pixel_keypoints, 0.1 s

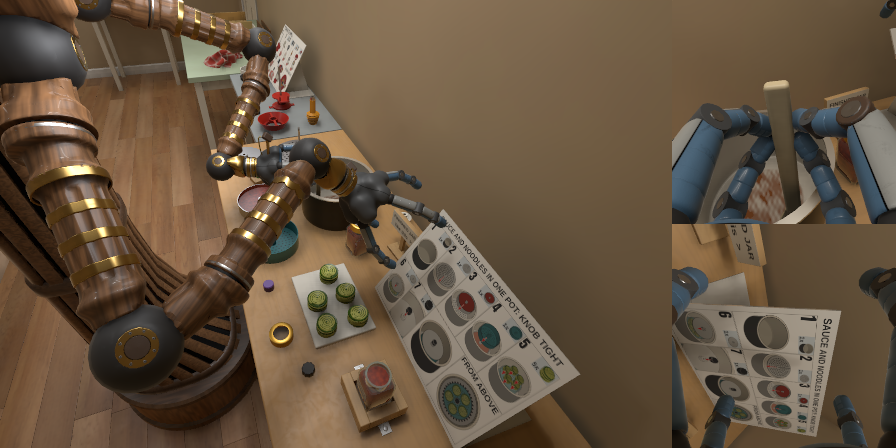R 159 -4 808, 74 43 51, 58 -1 -82, 187, tips 0 -104 179, 103 0 179, 0 103 179, -103 0 179. L -54 -167 1027, 99 0 12, 12 9 -99, 21, tips 0 21 175, 19 -7 174, 4 -20 174, -18 7 174. Base. Camera 804, 3 -73 -69

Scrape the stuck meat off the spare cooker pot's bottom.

R531461500536497503603495496t500500501i500500500m500500500r500500500 L441416502482417510481417495t503481487i482524488m480521485r517477488
